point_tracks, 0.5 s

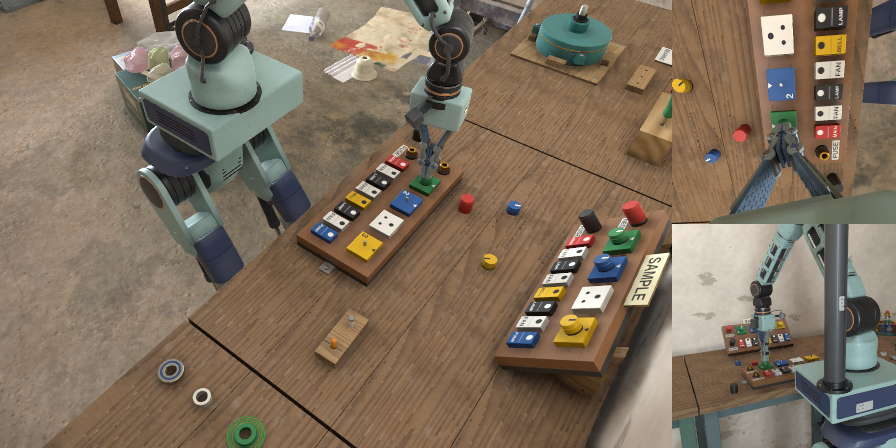R 184 -111 1055, -1 68 73, -90 -33 29, 0. Base. Camera 777, 2 -68 -74
0: (435.8, 117.8, 0.967)
1: (431.6, 168.8, 1.052)
2: (422.1, 165.9, 1.058)
base: (0.000, 0.000, 0.000)

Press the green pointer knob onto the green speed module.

0: (435.2, 123.0, 0.976)
1: (430.8, 173.2, 1.061)
2: (421.1, 170.2, 1.067)
